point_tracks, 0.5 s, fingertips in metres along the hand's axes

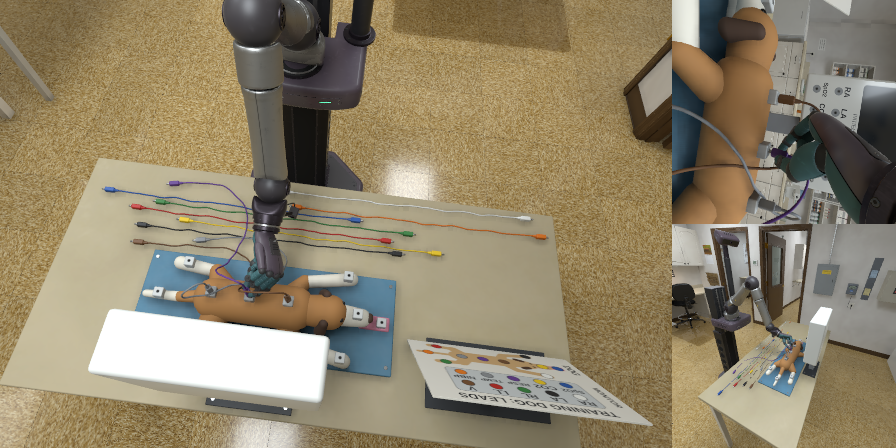R -194 146 950, -64 73 25, 62 68 -39, 0, tips 15 39 123, 16 59 126, 7 45 62, -10 43 56, -22 41 51. Base. Camera 1079, 5 -44 -90
0: (280.9, 249.8, 0.920)
1: (246.2, 284.6, 0.954)
2: (251.0, 291.1, 0.946)
3 thumb: (0.015, 0.039, 0.123)
4 index: (0.016, 0.059, 0.126)
5 middle: (0.007, 0.045, 0.062)
6 ring: (-0.010, 0.043, 0.056)
7 little: (-0.022, 0.041, 0.051)
base: (0.000, 0.000, 0.000)

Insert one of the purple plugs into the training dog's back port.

0: (281.0, 252.2, 0.925)
1: (246.5, 286.0, 0.961)
2: (251.3, 292.6, 0.954)
3 thumb: (0.020, 0.070, 0.107)
4 index: (0.023, 0.024, 0.106)
7 little: (-0.021, 0.041, 0.051)
